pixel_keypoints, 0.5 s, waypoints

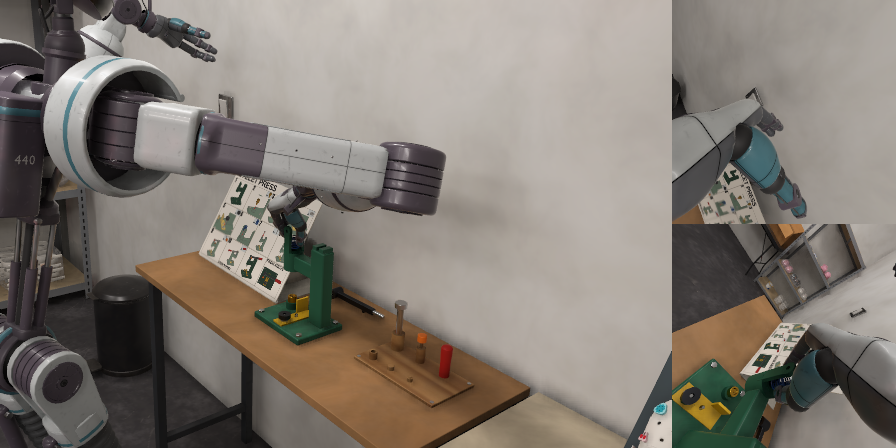R -107 34 1763, 18 78 60, -73 -31 61, 8, tips 22 38 153, 24 76 154, 9 56 79. L -374 -524 2021, 94 33 2, 6 -12 -99, 119, tips 21 14 152, 30 -130 154, 6 -130 154. Base. Camera 837, 5 -94 -33

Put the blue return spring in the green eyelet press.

R447468501460524503454521500t503516495i502485495m500500500 L333211500t500500500m500500500 B500500500
